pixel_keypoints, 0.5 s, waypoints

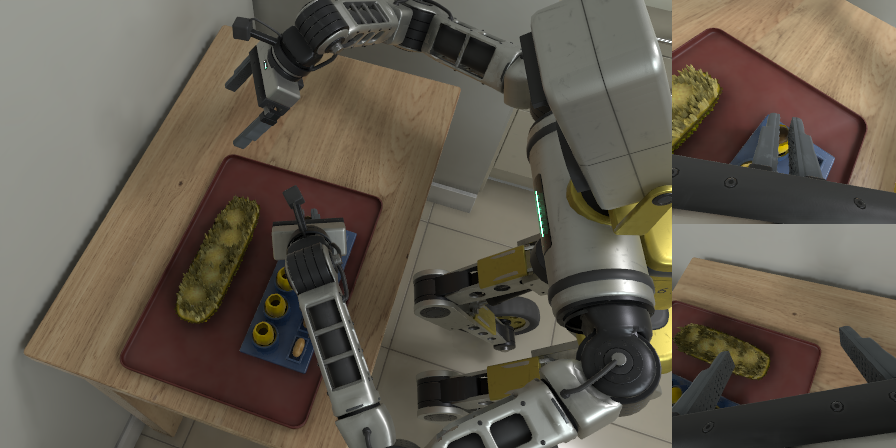R -159 -182 970, -67 47 57, -20 -86 48, 110. L -48 -12 1018, -7 -36 93, 100 -6 5, 11. Base. Camera 1725, 2 -48 -88

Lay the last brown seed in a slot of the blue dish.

R447262500 L480505467487478476471479476
